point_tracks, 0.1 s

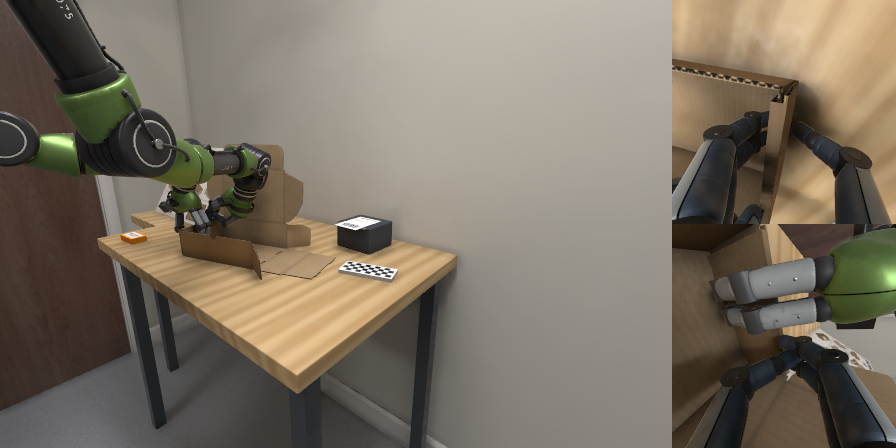R -355 -19 946, -77 34 54, -42 -91 -2, 0, tips 0 9 136, 12 2 146, -12 2 146. L -393 47 915, 19 96 21, -92 10 38, 13, tips 0 17 144, 12 -13 146, -12 -14 146. Base. Camera 325, 0 -96 -28
0: (238.1, 200.9, 0.881)
1: (214.5, 219.5, 0.946)
2: (211.5, 213.3, 0.945)
3: (0.000, 0.009, 0.136)
4: (0.012, 0.002, 0.146)
5: (-0.012, 0.002, 0.146)
10: (183.3, 198.2, 0.890)
11: (191.0, 240.2, 0.921)
12: (199.9, 239.3, 0.909)
13: (0.000, 0.017, 0.144)
14: (0.012, -0.013, 0.146)
15: (-0.012, -0.014, 0.146)
base: (0.000, 0.000, 0.000)

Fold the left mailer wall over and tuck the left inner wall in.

0: (236.3, 194.4, 0.877)
1: (213.0, 213.9, 0.942)
2: (210.0, 207.7, 0.942)
3: (0.000, -0.004, 0.144)
4: (0.012, 0.000, 0.145)
5: (-0.012, 0.000, 0.145)
10: (183.2, 198.3, 0.890)
11: (188.0, 240.7, 0.926)
12: (203.1, 239.0, 0.904)
13: (0.000, 0.027, 0.146)
14: (0.012, -0.026, 0.146)
15: (-0.012, -0.027, 0.147)
